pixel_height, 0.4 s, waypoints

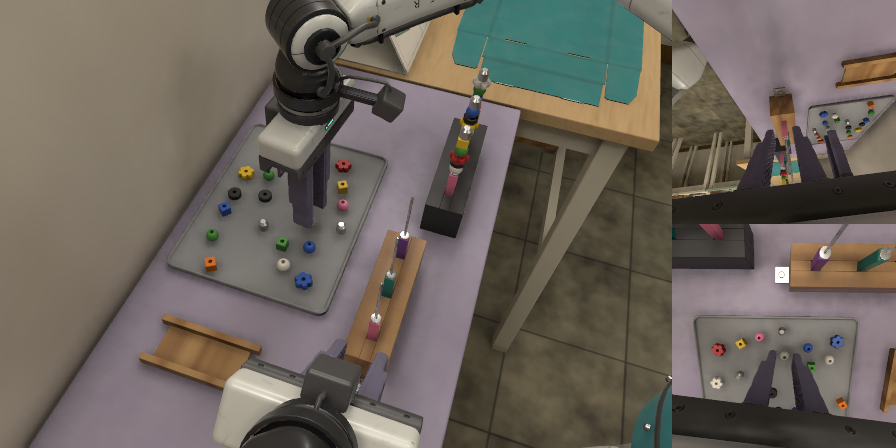R -17 565 461, 0 100 1, -46 1 -89, 25. L 33 494 223, 24 71 66, -94 1 33, 28. Base. Camera 605, 2 79 61, 100 -3 0

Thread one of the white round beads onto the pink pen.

R309217019 L356361111 B500500500
